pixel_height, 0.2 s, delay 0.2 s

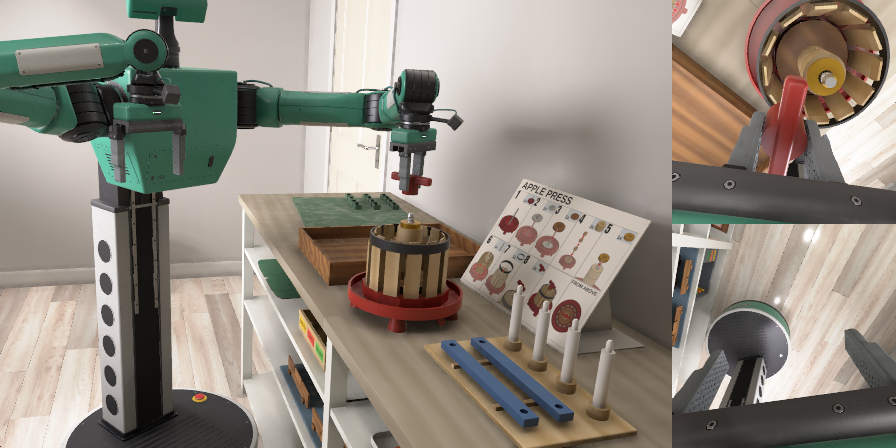R -323 209 1100, 0 100 0, -64 0 -77, 110. L 175 255 1338, 0 100 0, -66 0 -76, 36. Base. Camera 530, 1 26 97, 100 -5 0

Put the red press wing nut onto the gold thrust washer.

R149171321500500500500 L412194264499496499464 B500500500
